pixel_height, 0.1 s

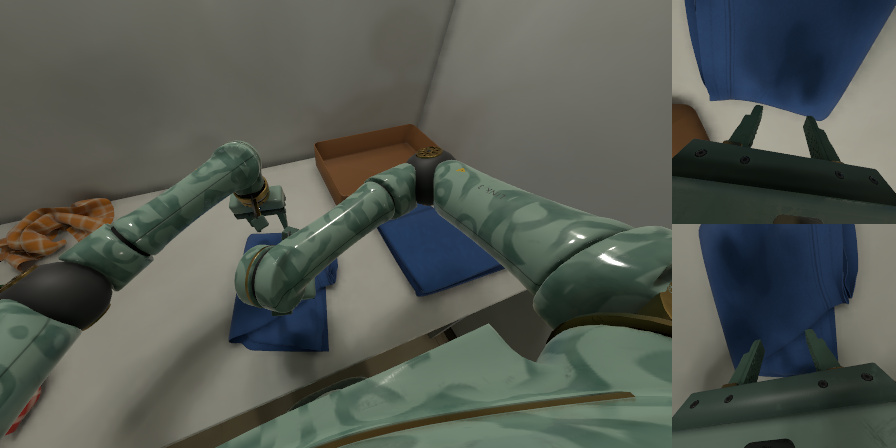R -106 462 180, -14 95 27, 98 10 14, 58. L -167 458 359, 5 99 11, -99 6 -12, 58. Base. Head -20 52. Camera 548, 0 78 62, 100 0 0

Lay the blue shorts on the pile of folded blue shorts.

R264302079499503492504 L261227082498502498504 B500500500
